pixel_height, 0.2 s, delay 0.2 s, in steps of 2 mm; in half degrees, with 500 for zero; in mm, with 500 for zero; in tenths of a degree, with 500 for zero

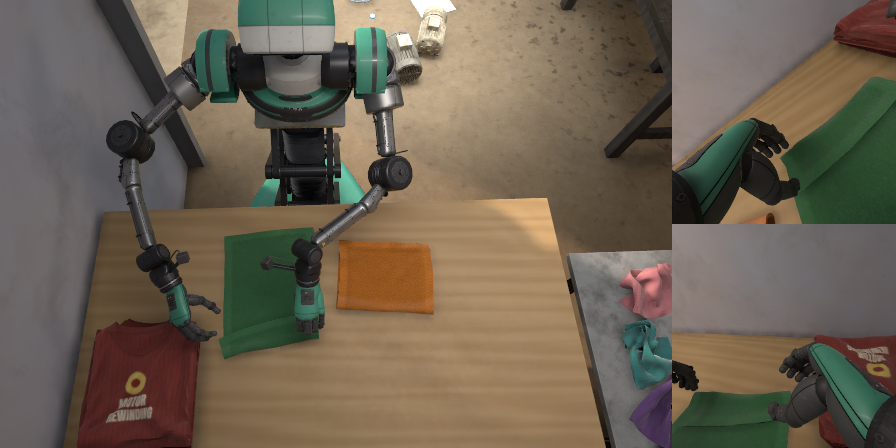R -314 1236 264, 67 72 -16, -7 -15 -99, 46, tips 15 17 125, 21 77 125, 4 77 125, -13 78 122, -27 80 109. L -86 1300 293, -3 100 -7, -4 6 100, 47, tips 15 -16 124, 21 -78 125, 4 -78 125, -13 -78 121, -27 -80 110. Base. Camera 2176, 0 92 40, 100 0 0

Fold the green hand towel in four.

R217309466503494531508t500497500i500503500m500503500r500503500l500503500 L304304438503496502507t500504500i500497500m500497500r500497500l500497500 B500500500
